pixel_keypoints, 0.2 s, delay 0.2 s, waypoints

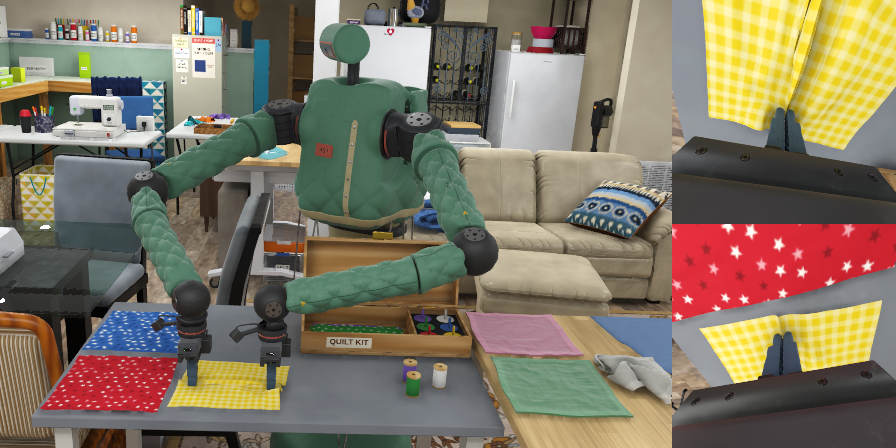R -343 373 1618, -4 96 27, -3 -27 96, 2. L -155 382 1618, -4 96 28, -3 -28 96, 2. Base. Camera 836, 5 -96 -28

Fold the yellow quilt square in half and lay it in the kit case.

R356659499355733497358723502 L437665499435730497434735501 B500500500
